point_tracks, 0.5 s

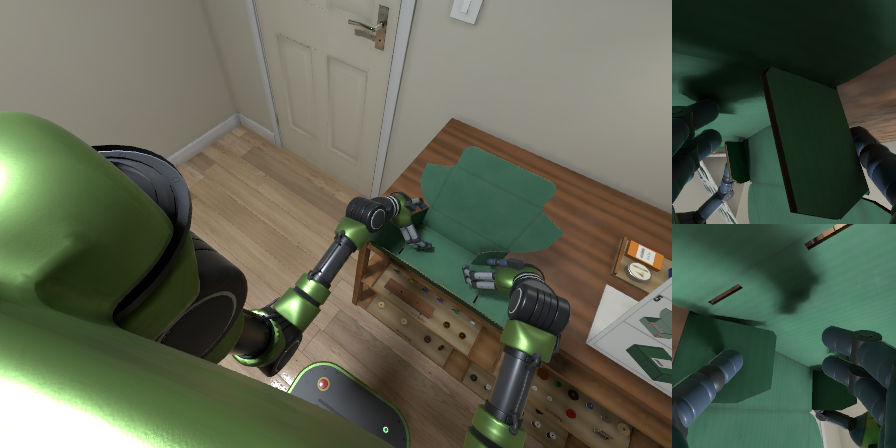R 369 112 761, -25 -8 97, -92 32 -21, 56, tips 0 -39 146, 12 35 146, -12 35 146. L 256 11 846, 75 43 50, 24 -89 40, 89, tips 0 53 146, 12 -53 147, -12 -53 147. Base. Head 33 57. Camera 1550, 0 -54 -84
0: (518.9, 279.0, 0.645)
1: (491.5, 261.5, 0.769)
2: (466.9, 271.9, 0.753)
3: (0.000, -0.039, 0.146)
4: (0.012, 0.035, 0.146)
5: (-0.012, 0.035, 0.146)
10: (397.9, 207.6, 0.785)
11: (427.3, 210.3, 0.867)
12: (422.7, 244.4, 0.824)
13: (0.000, 0.053, 0.146)
14: (0.012, -0.053, 0.147)
15: (-0.012, -0.053, 0.147)
base: (0.000, 0.000, 0.000)
head: (0.570, 0.997)

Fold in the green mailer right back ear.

0: (519.9, 277.5, 0.646)
1: (491.1, 260.6, 0.769)
2: (468.9, 270.1, 0.754)
3: (0.000, -0.035, 0.146)
4: (0.012, 0.033, 0.147)
5: (-0.012, 0.033, 0.147)
10: (397.4, 210.6, 0.790)
11: (426.6, 211.9, 0.873)
12: (421.8, 247.3, 0.831)
13: (0.000, 0.052, 0.146)
14: (0.012, -0.063, 0.146)
15: (-0.012, -0.052, 0.147)
